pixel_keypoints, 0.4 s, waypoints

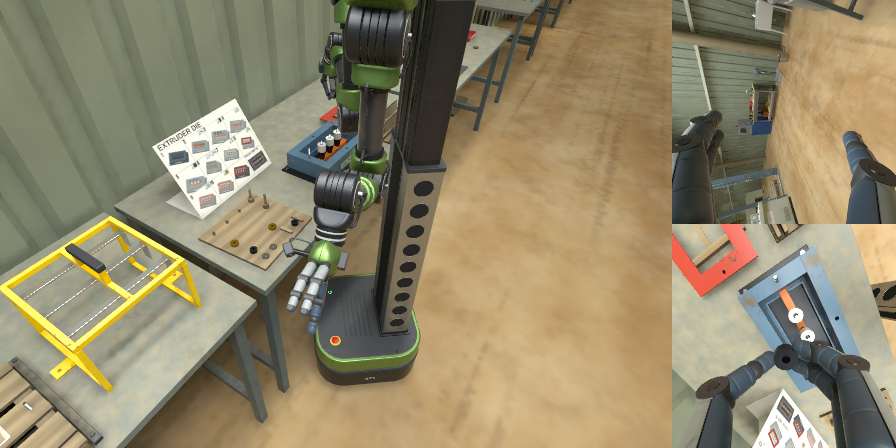R -25 -536 1643, 1 71 70, 54 59 -60, 15, tips 0 -16 144, 12 17 146, -12 14 146. L -52 164 702, -27 86 -43, 9 46 88, 126, tips 0 75 145, 12 -74 147, -12 -74 147. Base. Camera 1846, 1 -73 -68

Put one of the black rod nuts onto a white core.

R500288525500327520501330525t500508498i500493498m500489496 L489546500 B500500500
